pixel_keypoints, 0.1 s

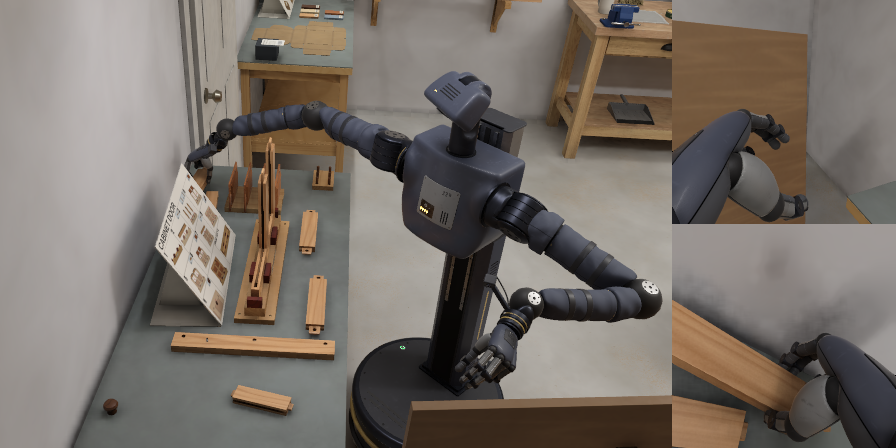R -475 -157 2336, -4 84 54, -98 -13 12, 42, tips 15 17 125, 24 75 126, 6 75 125, -10 41 57, -21 41 52. L 266 309 1388, -74 67 9, -1 -14 99, 65, tips 15 -7 124, 23 -86 125, 6 -86 125, -10 -40 66, -21 -39 59. Base. Camera 1268, 5 -82 -56

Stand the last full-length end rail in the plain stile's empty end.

R368368489376419487363416487t505545483i497476494m499477492r500500500l500500500 L671665500622709502631733498t500500500i500499500m500499500l500500500 B500500500
